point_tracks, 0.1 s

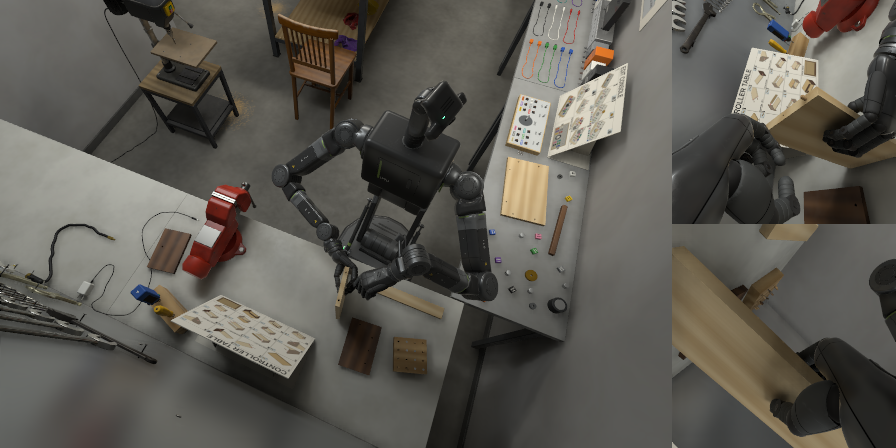R 21 238 1226, -24 88 -41, 96 28 3, 9, tips 15 39 124, 21 63 124, 4 62 125, -12 60 121, -28 60 109. L 104 218 1114, -10 65 76, 99 -2 15, 5, tips 17 -33 106, 18 -61 108, 6 -44 74, -10 -40 66, -22 -40 59. Base. Camera 1380, -1 -41 -91
0: (348.3, 258.5, 1.276)
1: (337.0, 288.2, 1.226)
2: (344.6, 290.4, 1.227)
3: (0.015, 0.039, 0.124)
4: (0.021, 0.063, 0.124)
5: (0.004, 0.062, 0.125)
6: (-0.012, 0.060, 0.121)
7: (-0.028, 0.060, 0.109)
10: (373.7, 270.0, 1.024)
11: (370.6, 289.8, 1.116)
12: (363.2, 290.1, 1.113)
13: (0.017, -0.033, 0.106)
14: (0.018, -0.061, 0.108)
15: (0.006, -0.044, 0.074)
16: (-0.010, -0.040, 0.066)
17: (-0.022, -0.040, 0.059)
base: (0.000, 0.000, 0.000)

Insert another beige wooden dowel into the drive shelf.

0: (348.2, 258.6, 1.280)
1: (338.0, 288.6, 1.231)
2: (343.3, 290.2, 1.232)
3: (0.023, 0.077, 0.102)
4: (0.020, 0.037, 0.113)
5: (0.004, 0.054, 0.121)
6: (-0.012, 0.055, 0.120)
10: (383.6, 281.8, 1.039)
11: (381.4, 300.2, 1.132)
12: (374.1, 301.6, 1.127)
13: (0.017, -0.032, 0.106)
15: (0.006, -0.044, 0.075)
16: (-0.010, -0.040, 0.065)
17: (-0.021, -0.040, 0.059)
